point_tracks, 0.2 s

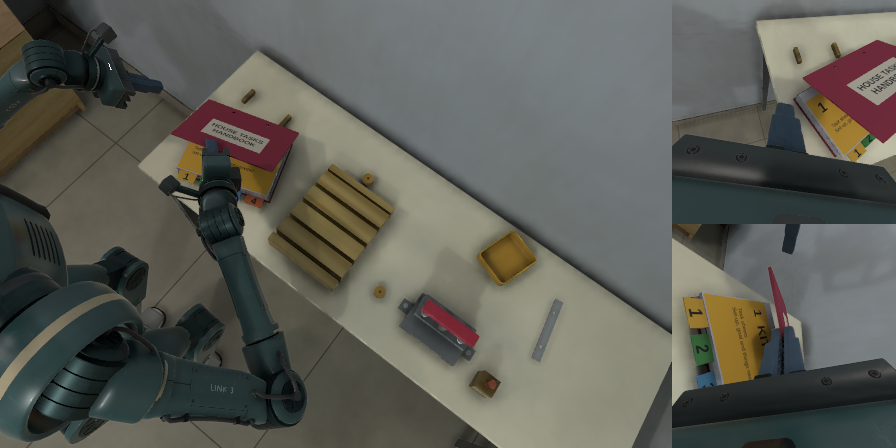R -247 -152 915, -25 -73 64, 22 -68 -70, 4. L -374 -284 957, 58 -6 81, 46 84 -27, 0. Base. Camera 1755, 6 -33 -94
0: (215.8, 187.4, 0.839)
1: (210.1, 150.8, 0.923)
2: (210.4, 141.3, 0.907)
10: (96.2, 73.6, 0.860)
11: (155.9, 89.3, 0.955)
12: (152.5, 81.9, 0.960)
base: (0.000, 0.000, 0.000)

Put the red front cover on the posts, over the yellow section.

0: (214.4, 201.8, 0.862)
1: (207.0, 159.0, 0.935)
2: (206.3, 152.0, 0.919)
10: (96.1, 73.5, 0.860)
11: (155.9, 89.3, 0.955)
12: (152.4, 81.8, 0.960)
